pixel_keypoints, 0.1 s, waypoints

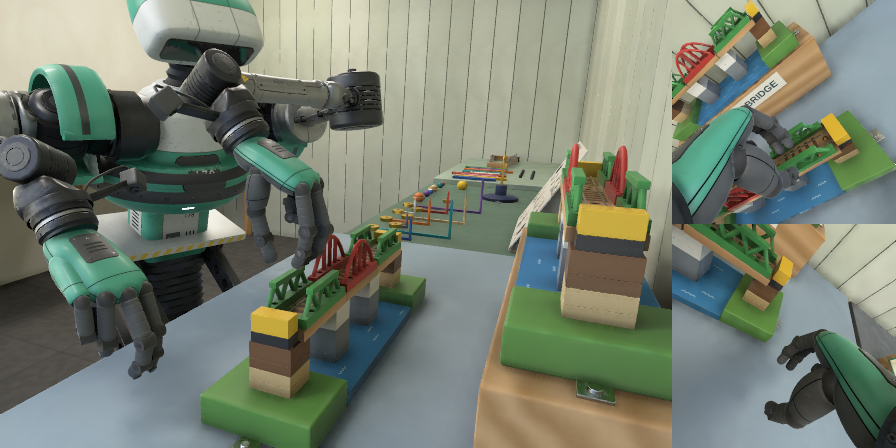R -228 139 529, -2 97 23, 83 14 -54, 50, tips 15 14 125, 24 80 125, 6 79 125, -10 40 66, -22 39 60. L -59 34 571, 1 98 20, -92 -7 38, 24, tips 14 -27 124, 23 -67 126, 6 -67 125, -10 -41 63, -22 -40 56. Base. Camera 331, 2 -97 -23

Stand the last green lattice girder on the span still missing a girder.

R279532500271680497307704503t500500500i500499500m500500500r500500500l500500500 L439366515423517516461522512t501506500i500495500m500495500r500500501l501500500 B500500500
